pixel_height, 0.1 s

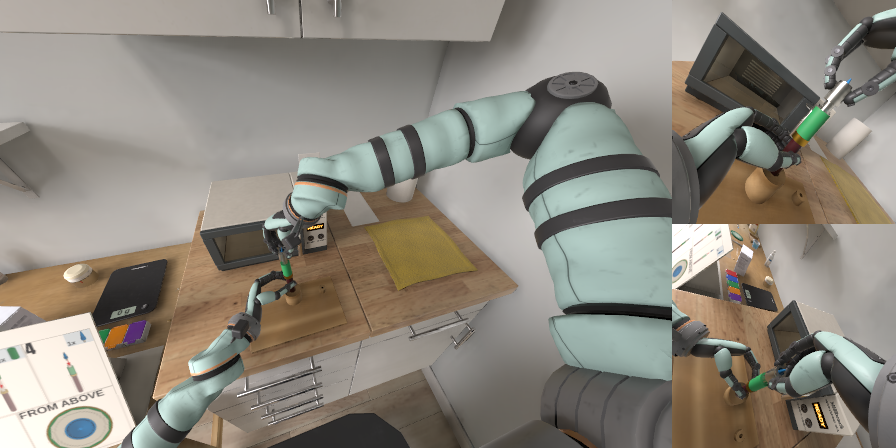R -101 351 311, 2 100 -6, -84 5 54, 11, tips 12 27 105, 19 53 104, 4 50 101. L -101 448 309, 84 7 54, 54 0 -84, 9, tips 13 -27 106, 19 -50 103, 3 -49 102. Base. Camera 674, 1 66 75, 100 -2 0

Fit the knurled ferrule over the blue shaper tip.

R283253318500500500489t501510498i499496498m500496498 L288280225500500500491t501480493i499508497m500508496
